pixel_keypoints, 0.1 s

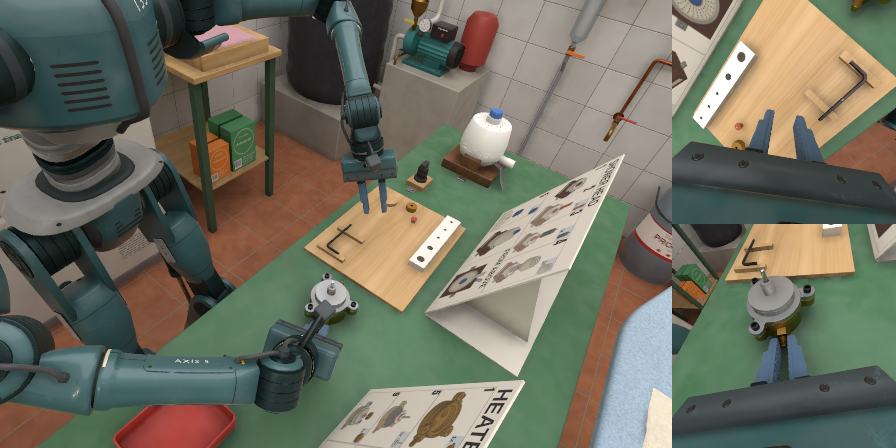R -32 189 725, 20 -6 98, 93 32 -17, 11. L 86 -38 890, 16 87 47, -97 6 22, 28. Base. Camera 652, 12 -72 -68

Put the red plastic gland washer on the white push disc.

R462693500476653499486659501 L542391543541473512563467521
